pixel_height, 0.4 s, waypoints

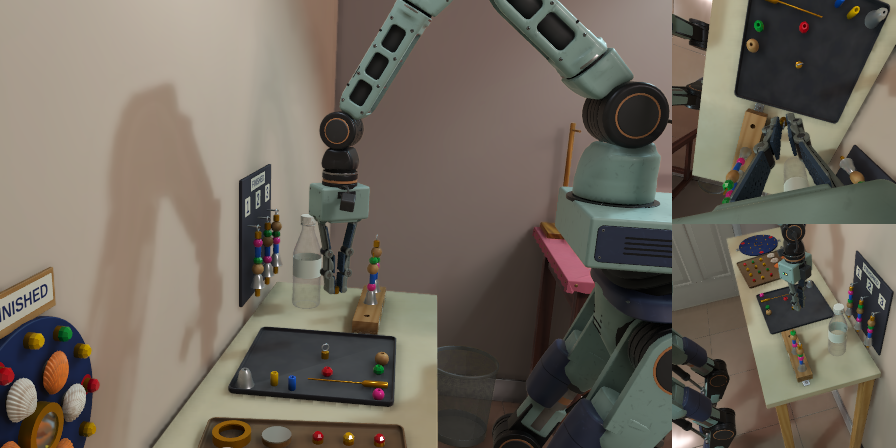R 13 388 1141, 0 100 -1, -90 -1 -43, 12. Base. Camera 499, 1 24 97, 100 -4 0

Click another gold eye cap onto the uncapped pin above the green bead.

R357247155500507500488 B500500500
